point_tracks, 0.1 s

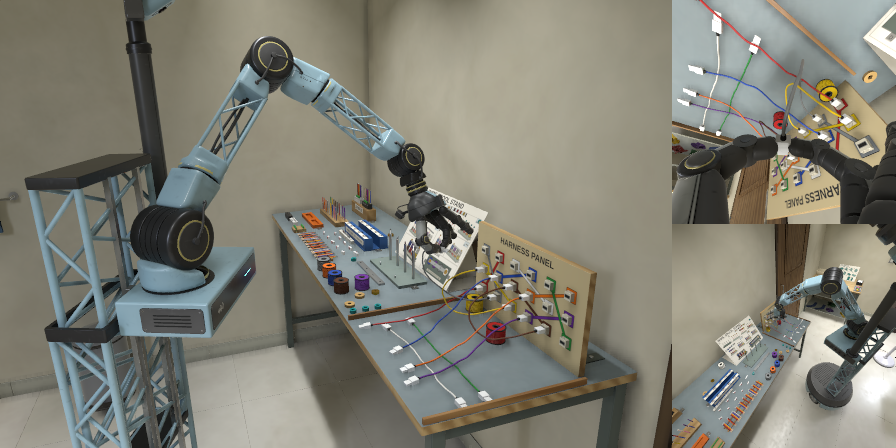R 303 75 1414, 37 93 1, 67 -28 69, 11, tips 0 -19 156, 30 126 156, 0 15 160, -30 126 155. Base. Camera 719, -4 -96 -29
0: (425.0, 210.2, 1.412)
1: (437.5, 250.7, 1.403)
2: (443.3, 247.3, 1.424)
3: (0.000, -0.019, 0.156)
4: (0.030, 0.126, 0.156)
5: (0.000, 0.015, 0.160)
6: (-0.030, 0.126, 0.155)
base: (0.000, 0.000, 0.000)

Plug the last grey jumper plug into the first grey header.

0: (430.0, 208.8, 1.413)
1: (445.9, 247.1, 1.421)
2: (447.4, 244.6, 1.438)
3: (0.000, -0.010, 0.152)
4: (0.030, 0.126, 0.155)
5: (0.000, -0.004, 0.148)
6: (-0.030, 0.126, 0.156)
